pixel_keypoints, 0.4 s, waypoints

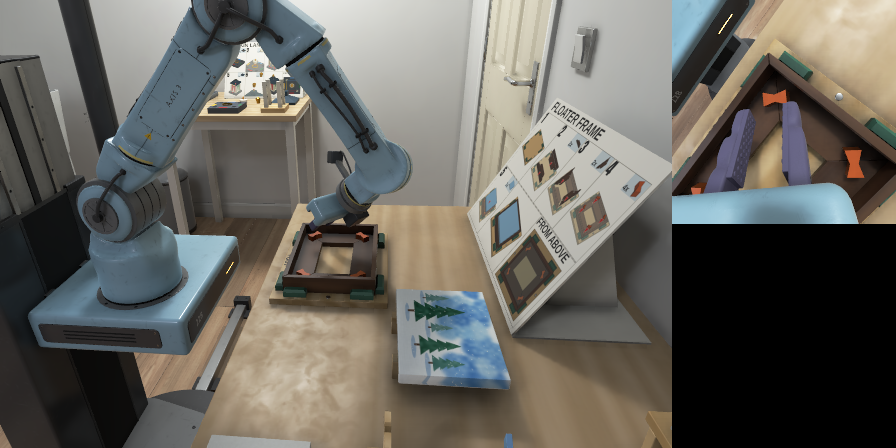R -17 -7 882, -50 44 75, 73 -25 64, 26. Camera 1249, -3 -90 -44

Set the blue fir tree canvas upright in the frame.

R571445504515505430526507455
